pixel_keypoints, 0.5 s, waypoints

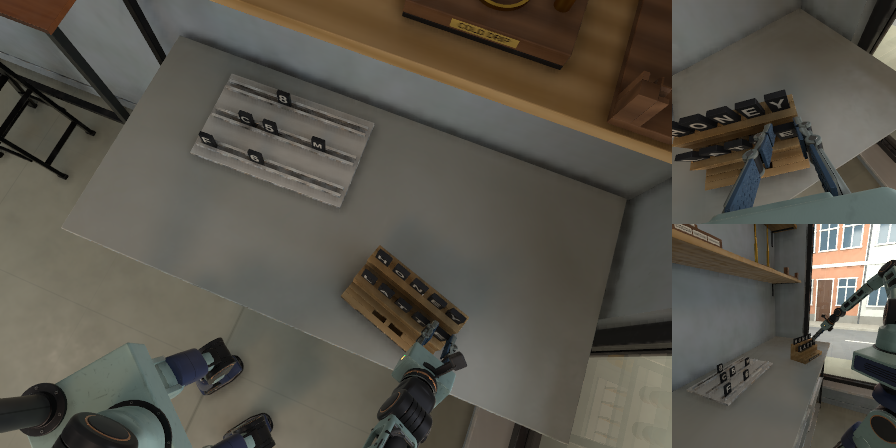R 224 241 973, 41 -25 88, 76 62 -18, 35. Base. Camera 1147, 1 -29 -96

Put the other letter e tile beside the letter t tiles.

R589710514593656511610677513
